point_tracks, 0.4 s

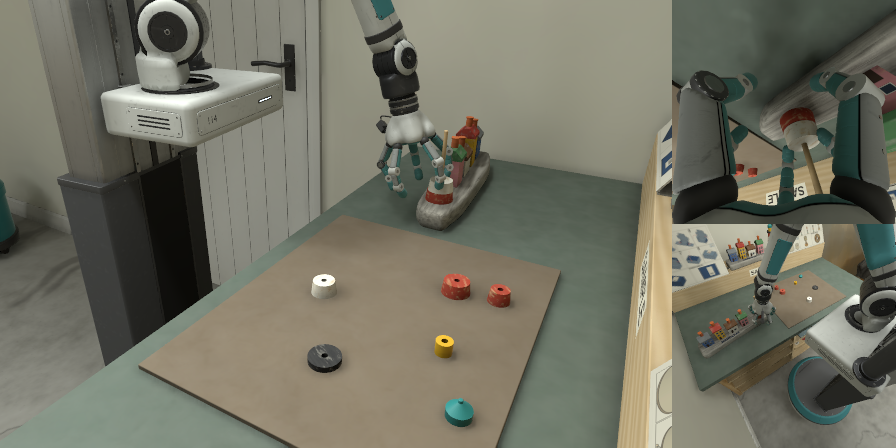R 177 -91 1084, 24 92 32, 88 -7 -48, 98, tips 0 -60 147, 56 -18 147, 28 48 146, -27 49 146, -56 -18 147. Base. Camera 1292, 1 -90 -44
0: (407.0, 125.0, 1.046)
1: (392.4, 183.1, 1.112)
2: (445.2, 177.2, 1.056)
3: (0.000, -0.060, 0.147)
4: (0.056, -0.018, 0.147)
5: (0.028, 0.048, 0.146)
6: (-0.027, 0.049, 0.146)
7: (-0.056, -0.018, 0.147)
base: (0.000, 0.000, 0.000)

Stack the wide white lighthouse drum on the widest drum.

0: (404.4, 125.7, 1.050)
1: (387.2, 183.8, 1.119)
2: (445.7, 177.4, 1.056)
3: (0.000, -0.063, 0.147)
4: (0.059, -0.019, 0.147)
5: (0.022, 0.060, 0.145)
6: (-0.024, 0.060, 0.145)
7: (-0.059, -0.019, 0.147)
